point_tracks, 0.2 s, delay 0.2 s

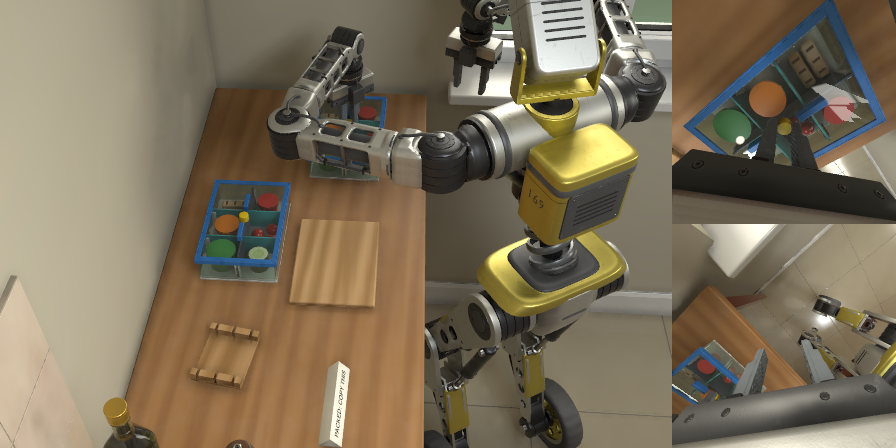R 297 -309 1867, 2 69 72, 86 35 -36, 48. L 29 -238 1930, 3 70 72, 83 -42 37, 18. Base. Camera 1305, -2 -69 -72
0: (474.1, 37.6, 1.780)
1: (454.7, 79.1, 1.879)
2: (482.9, 88.0, 1.855)
10: (346.5, 76.2, 1.844)
11: (354.4, 116.1, 1.937)
12: (340.6, 122.4, 1.923)
base: (0.000, 0.000, 0.000)

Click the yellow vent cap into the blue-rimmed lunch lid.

0: (474.0, 37.8, 1.781)
1: (454.6, 79.3, 1.880)
2: (482.8, 88.2, 1.855)
10: (346.5, 76.2, 1.844)
11: (357.0, 114.9, 1.940)
12: (337.9, 123.6, 1.920)
